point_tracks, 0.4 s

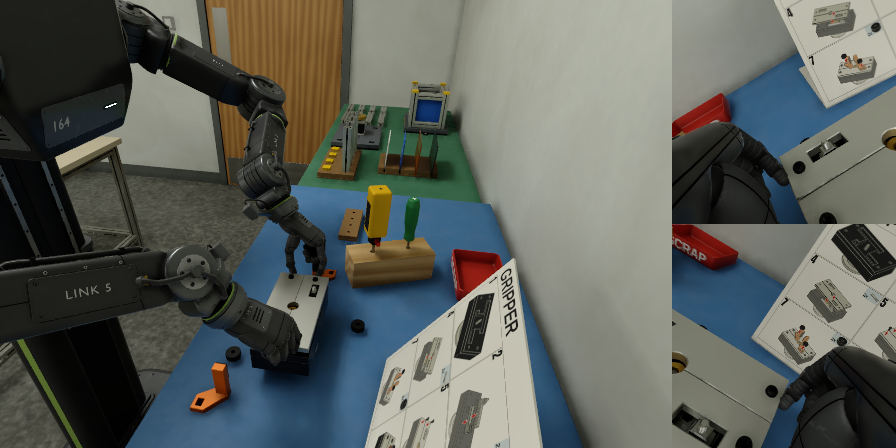R -91 188 602, 2 71 71, 98 11 -13, 22, tips 12 15 104, 13 64 106, 5 36 63, -8 34 55, -18 33 50. L -59 94 762, -7 95 29, -99 -11 12, 22, tips 12 -15 105, 13 -63 105, 5 -37 62, -8 -34 56, -18 -33 50. Base. Camera 570, 3 -86 -51
0: (264.8, 301.0, 0.517)
1: (262.8, 342.7, 0.605)
2: (289.2, 346.9, 0.599)
3: (0.012, 0.015, 0.104)
4: (0.013, 0.064, 0.106)
5: (0.005, 0.036, 0.063)
6: (-0.008, 0.034, 0.055)
7: (-0.018, 0.033, 0.050)
10: (307.9, 211.8, 0.726)
11: (294.5, 269.5, 0.764)
12: (315.7, 272.2, 0.759)
13: (0.012, -0.015, 0.105)
14: (0.013, -0.063, 0.105)
15: (0.005, -0.037, 0.062)
16: (-0.008, -0.034, 0.056)
17: (-0.018, -0.033, 0.050)
base: (0.000, 0.000, 0.000)

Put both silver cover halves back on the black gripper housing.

0: (266.0, 303.5, 0.526)
1: (268.8, 344.0, 0.614)
2: (285.6, 346.6, 0.610)
3: (0.027, 0.018, 0.104)
4: (0.015, 0.061, 0.106)
7: (-0.017, 0.033, 0.050)
10: (306.6, 217.3, 0.728)
11: (293.6, 275.0, 0.764)
12: (313.6, 277.6, 0.759)
13: (0.027, -0.017, 0.104)
14: (0.015, -0.062, 0.106)
